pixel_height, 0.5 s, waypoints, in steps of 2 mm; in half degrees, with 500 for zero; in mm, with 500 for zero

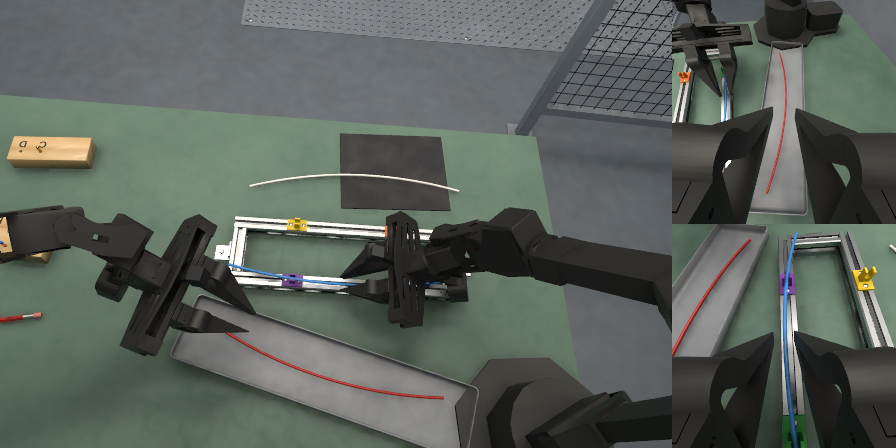R 66 664 255, -70 72 2, 3 0 100, 18. L -69 558 168, 74 63 -22, -29 1 -96, 20. Camera 1553, 6 88 46, 100 -7 0

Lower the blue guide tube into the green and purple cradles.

R354269467500500500532 L240318497
